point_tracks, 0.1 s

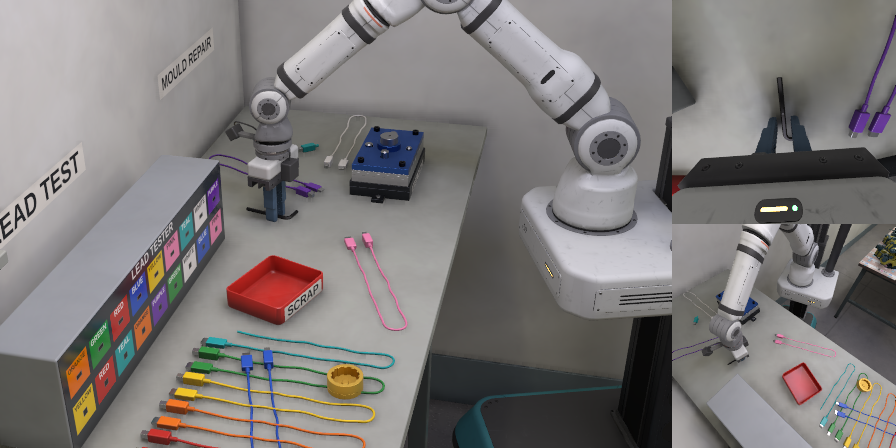R -114 -24 1828, 1 87 49, 45 -44 78, 19. Camera 881, -1 -87 -49
0: (272.0, 152.9, 1.770)
1: (269.4, 215.0, 1.813)
2: (279.7, 206.1, 1.843)

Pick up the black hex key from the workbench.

0: (271.9, 153.0, 1.770)
1: (271.8, 212.9, 1.821)
2: (277.2, 208.4, 1.836)
